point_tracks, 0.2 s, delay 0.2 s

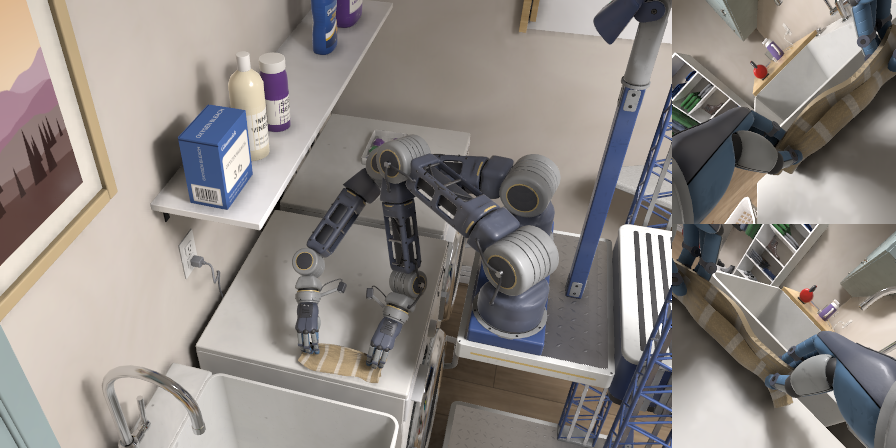R -54 316 1715, 12 93 36, -17 37 -91, 1, tips 13 31 105, 19 45 106, 3 44 105, -11 41 103. L 91 341 1682, -24 87 44, 32 -35 88, 1, tips 13 -32 105, 19 -46 106, 3 -46 105, -10 -40 102. Camera 1377, -1 -77 -64
0: (307.4, 305.6, 1.672)
1: (314.6, 345.1, 1.725)
2: (312.9, 349.6, 1.705)
3: (0.013, 0.031, 0.105)
4: (0.019, 0.045, 0.106)
5: (0.003, 0.044, 0.105)
6: (-0.011, 0.041, 0.103)
10: (384.4, 321.3, 1.630)
11: (372.6, 357.7, 1.692)
12: (370.3, 362.3, 1.673)
13: (0.013, -0.032, 0.105)
14: (0.019, -0.046, 0.106)
15: (0.003, -0.046, 0.105)
16: (-0.010, -0.040, 0.102)

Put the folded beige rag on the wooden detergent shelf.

0: (308.3, 287.1, 1.651)
1: (315.0, 328.7, 1.700)
2: (313.5, 332.6, 1.681)
3: (0.014, 0.047, 0.100)
4: (0.017, 0.035, 0.102)
5: (0.003, 0.040, 0.104)
6: (-0.010, 0.039, 0.102)
10: (386.6, 302.8, 1.607)
11: (374.1, 341.4, 1.665)
12: (371.9, 345.4, 1.648)
13: (0.014, -0.046, 0.099)
14: (0.017, -0.036, 0.102)
15: (0.003, -0.043, 0.104)
16: (-0.011, -0.038, 0.103)
